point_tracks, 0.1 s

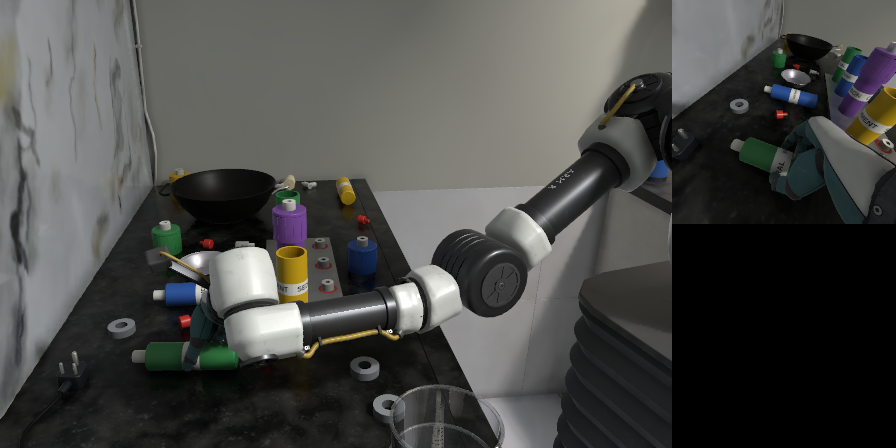R -208 185 810, -44 84 33, -1 -38 93, 22, tips 15 21 124, 15 73 125, 7 43 74, -10 40 66, -22 39 59. Base. Camera 503, 0 -93 -37
0: (222.7, 284.1, 0.770)
1: (188.9, 358.6, 0.791)
2: (195.5, 341.5, 0.830)
3: (0.015, 0.021, 0.124)
4: (0.015, 0.073, 0.125)
5: (0.007, 0.043, 0.074)
6: (-0.010, 0.040, 0.066)
7: (-0.022, 0.039, 0.059)
base: (0.000, 0.000, 0.000)

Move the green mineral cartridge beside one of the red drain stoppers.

0: (221.9, 286.3, 0.772)
1: (188.2, 360.5, 0.793)
2: (194.7, 343.6, 0.831)
3: (0.015, 0.020, 0.124)
4: (0.014, 0.073, 0.125)
6: (-0.010, 0.041, 0.066)
7: (-0.021, 0.039, 0.060)
